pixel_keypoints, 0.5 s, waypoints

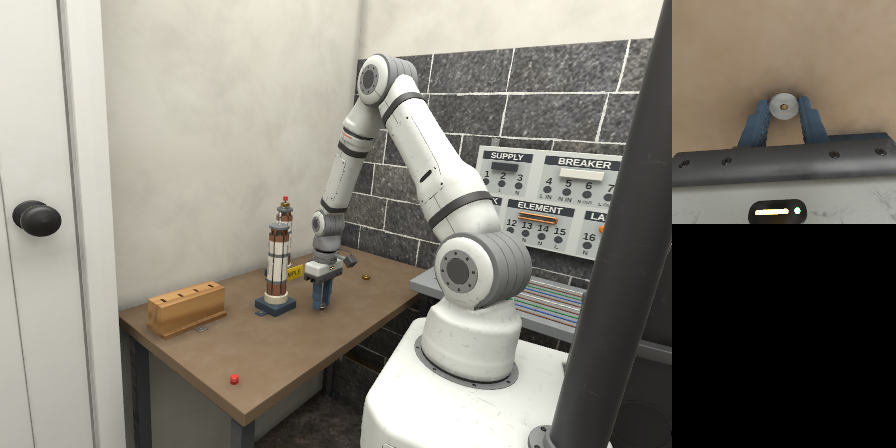R -40 215 973, -9 97 22, -58 13 -80, 31. Base. Camera 450, 9 -97 -23

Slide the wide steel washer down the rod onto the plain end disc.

R479453441480520439470524444 B500500500
